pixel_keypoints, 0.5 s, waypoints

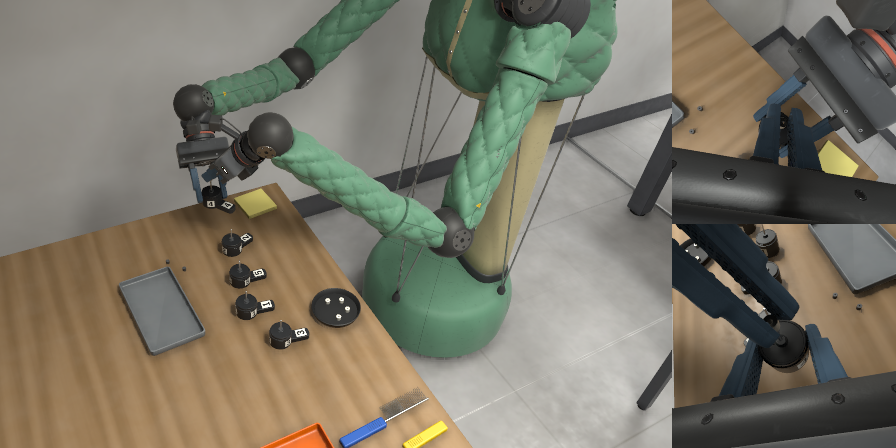R -272 -64 1429, 21 97 -10, -94 17 -30, 43. L -267 -107 1390, -68 30 67, 42 -58 69, 9. Camera 1829, 7 -74 -66

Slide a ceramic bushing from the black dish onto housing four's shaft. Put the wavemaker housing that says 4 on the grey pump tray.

R365377500388453499364458501 L407398505377425503372432506
